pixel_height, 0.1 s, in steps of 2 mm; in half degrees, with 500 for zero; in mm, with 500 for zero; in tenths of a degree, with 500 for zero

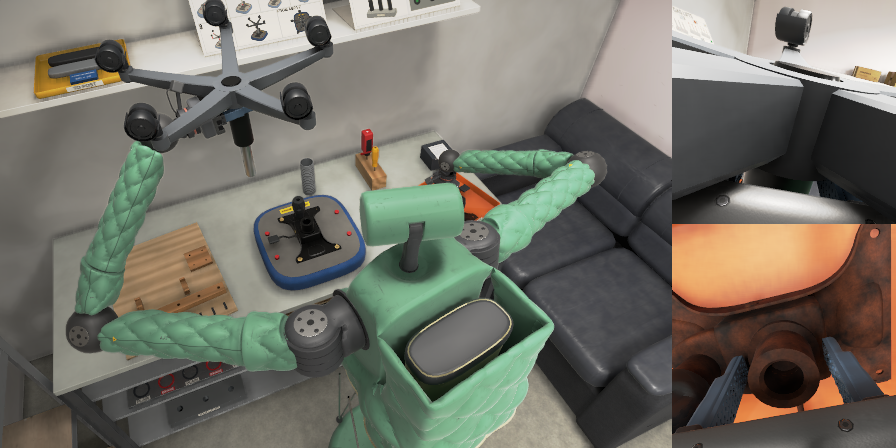R 414 1407 1419, 0 100 0, -59 0 80, 68. L -234 616 962, 87 -6 49, 49 0 -87, 49. Base. Camera 2251, -2 74 67, 100 3 0

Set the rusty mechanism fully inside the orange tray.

R442196429500500500500 L243098820500500500490 B500500500
